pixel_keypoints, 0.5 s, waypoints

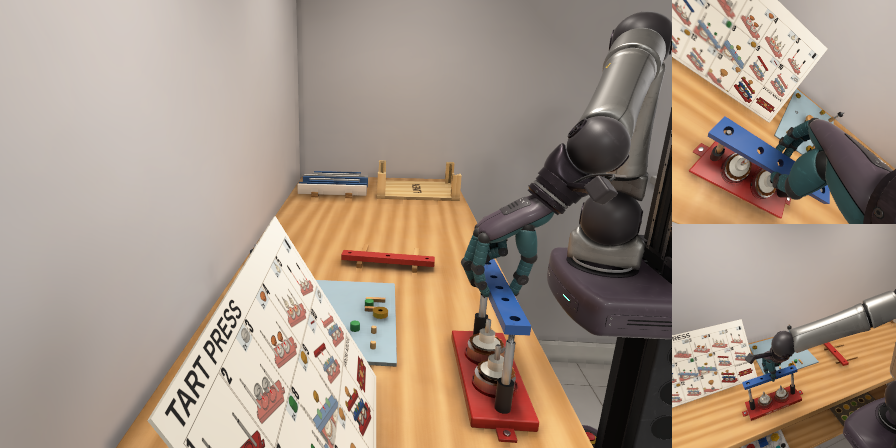R 238 91 744, -1 95 31, -99 -4 9, 26, tips 15 24 124, 24 66 126, 7 66 125, -10 43 56, -22 42 51. Base. Camera 488, 0 -95 -32

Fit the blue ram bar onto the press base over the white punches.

R668488506670604507649602505t502521494i498489497m499490496r499499500l501499501 B500500500
